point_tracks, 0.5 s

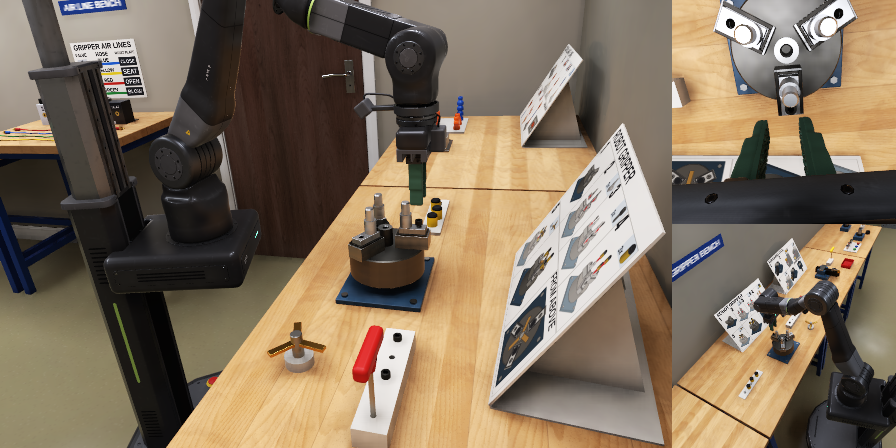R 138 -50 845, 9 91 41, 30 -42 86, 26. Base. Camera 495, -8 -91 -41
0: (415.6, 122.1, 0.796)
1: (415.0, 198.1, 0.825)
2: (419.3, 188.1, 0.865)
base: (0.000, 0.000, 0.000)

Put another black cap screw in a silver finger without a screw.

0: (407.3, 137.5, 0.728)
1: (408.1, 219.7, 0.757)
2: (410.7, 207.5, 0.798)
